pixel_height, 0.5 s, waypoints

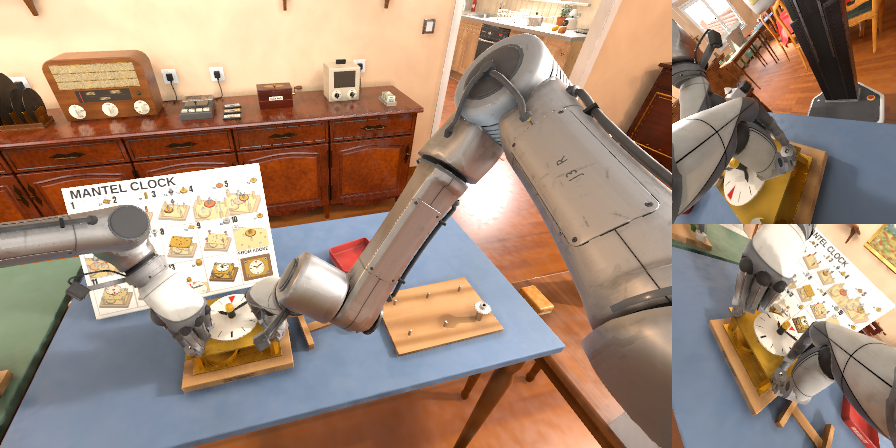R -124 540 372, -1 100 3, -71 -3 70, 8, tips 16 33 134, 17 67 135, 7 47 72, -11 44 63. L -262 540 337, 1 100 -1, -88 2 48, 8, tips 16 -33 134, 17 -67 135, 7 -47 73, -11 -44 65. Base. Camera 637, 0 61 79, 100 0 0

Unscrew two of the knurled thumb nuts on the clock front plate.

R270328097498406501492t502516495i503486495m500501496r500503497 L190345097501406498492t502483495i502515495m500499495r500498496 B500500500
